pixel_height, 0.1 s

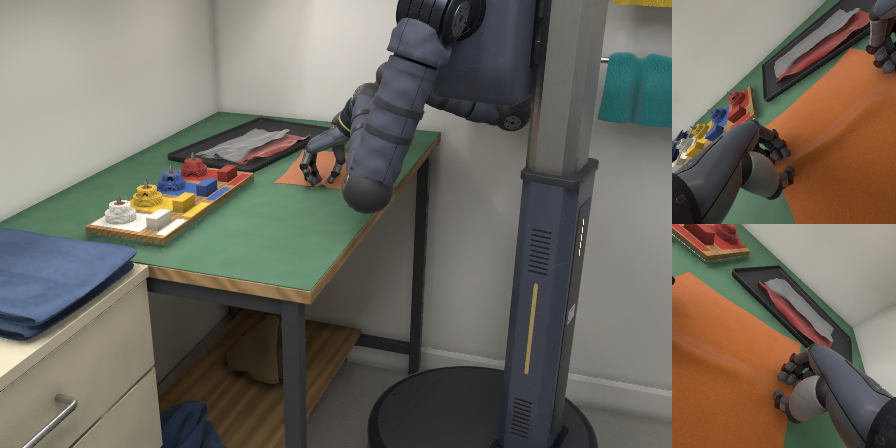R 29 582 1901, 0 100 0, -94 0 33, 16, tips 16 36 121, 21 66 124, 4 68 124, -12 67 122, -28 69 109. L -22 583 1693, -1 100 0, 95 1 -33, 15, tips 16 -36 121, 21 -65 124, 4 -68 124, -13 -66 122, -27 -68 109. Base. Camera 596, 0 38 93, 100 0 0

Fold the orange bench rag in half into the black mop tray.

R346151014500500500494t500502499i500496500m500497500r500498500l500497500 L325178013500500500495t500498499i500503500m500502500r500502500l500502500 B500500500
